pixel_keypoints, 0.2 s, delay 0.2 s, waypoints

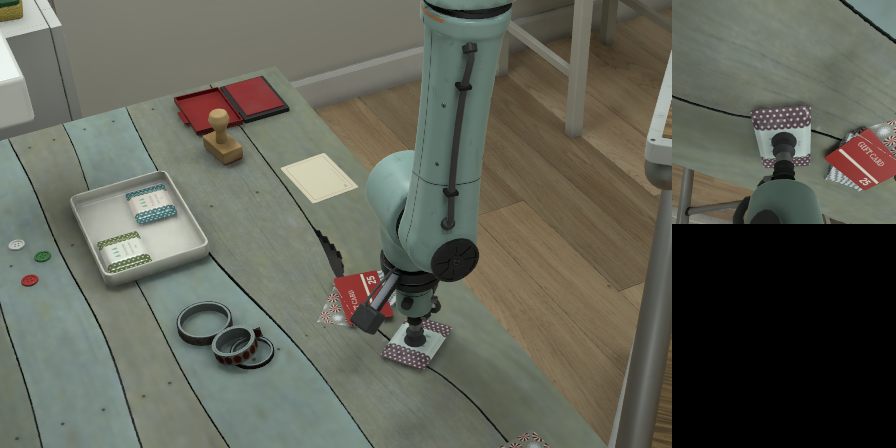R 89 132 1254, 6 80 60, -93 -17 31, 0. Camera 872, -6 -80 -60

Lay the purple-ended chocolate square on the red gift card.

R576535493586663493569658493
